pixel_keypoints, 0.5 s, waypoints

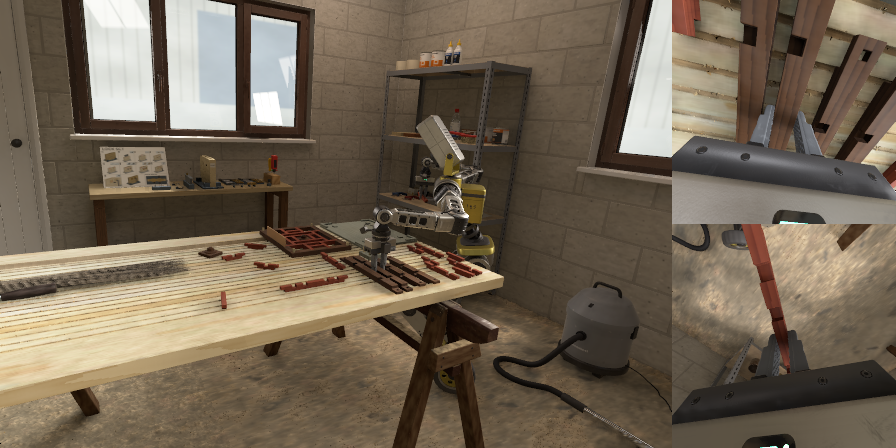R 524 -165 2522, -6 97 25, -100 -6 0, 13. L 156 169 1549, -5 97 25, 86 -9 50, 28. Base. Camera 1312, 6 -97 -25

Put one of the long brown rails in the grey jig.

R587428500586458500583458500 L545496490544543486540544495 B500500500
